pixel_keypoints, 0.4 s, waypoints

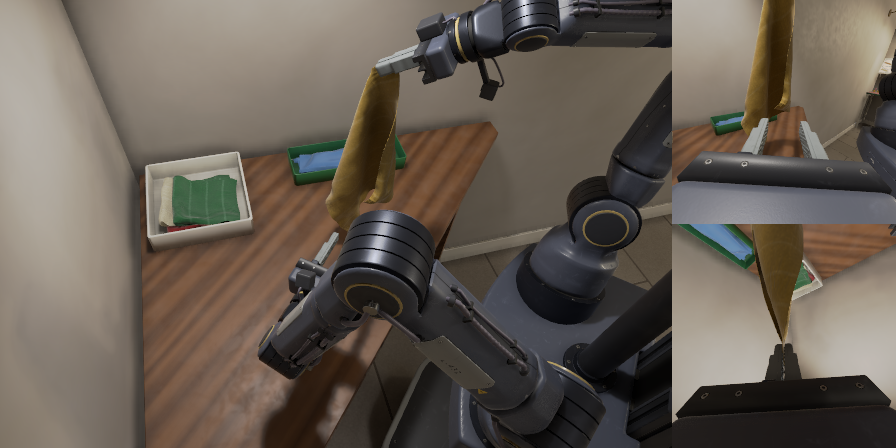R 80 -254 770, -80 10 60, -36 72 -59, 2. L 20 40 863, 44 -70 57, 90 36 -25, 44. Base. Camera 889, 4 -62 -78

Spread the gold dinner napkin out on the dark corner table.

R618228500550258502546271498 L473576518525523515496499519 B500500500
